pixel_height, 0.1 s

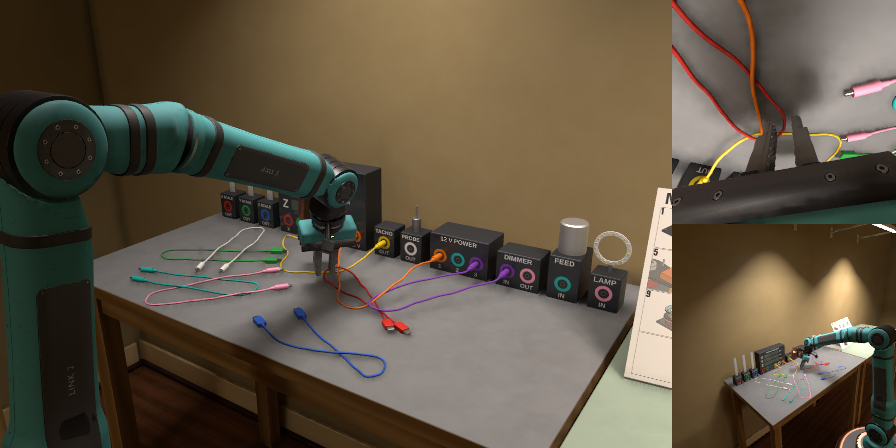R -40 531 1205, -9 94 33, -97 0 -24, 19. Camera 561, -1 34 94, 100 3 0

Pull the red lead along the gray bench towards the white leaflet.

R324273016500500500500
